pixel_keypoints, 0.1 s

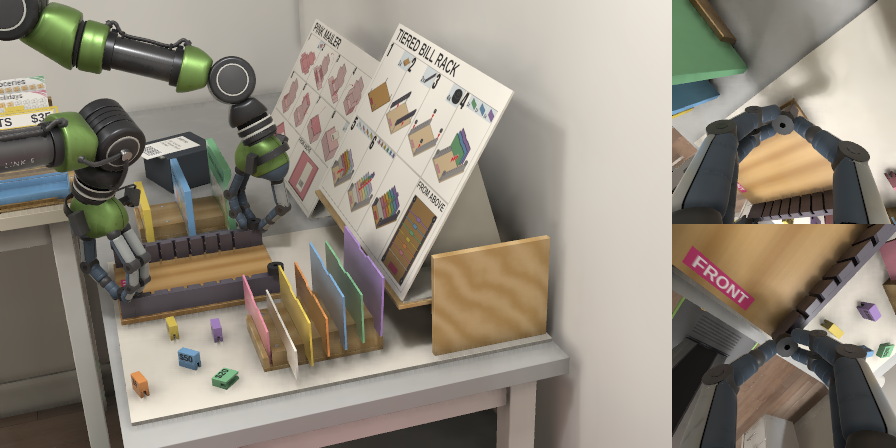R -306 93 1374, 25 92 30, 86 -7 -50, 13, tips 0 -15 144, 12 16 146, -12 14 146. L -134 -7 1576, -15 86 49, 89 34 -31, 14, tips 0 17 144, 12 -12 146, -12 -15 146. Base. Camera 691, -5 -91 -41

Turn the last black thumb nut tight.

R263476503284594499292594501t500525488i500481492m500481492 L424397497422496500414489499t500481492i500516493m500517493 B500500500
